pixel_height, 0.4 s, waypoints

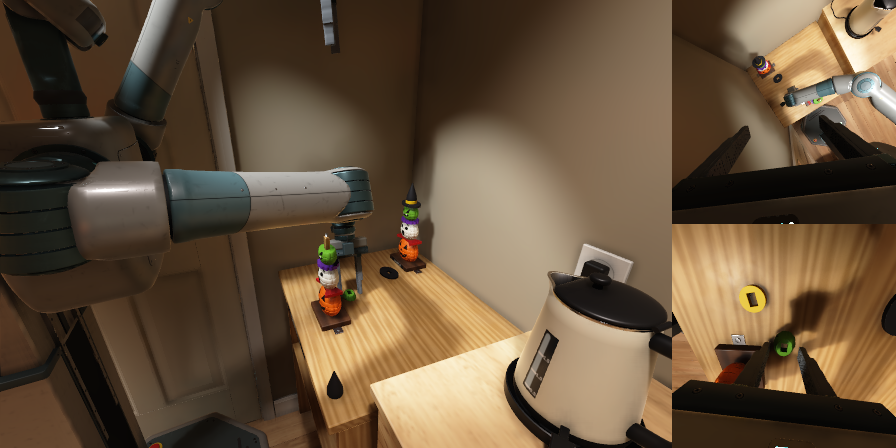R 26 556 799, 7 95 -30, 98 0 21, 52. L -4 -136 914, 7 100 -1, -9 0 -100, 128. Base. Camera 577, -1 38 93, 100 3 0

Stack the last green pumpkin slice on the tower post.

R349291016500500500500 L332044713500500500500 B500500500
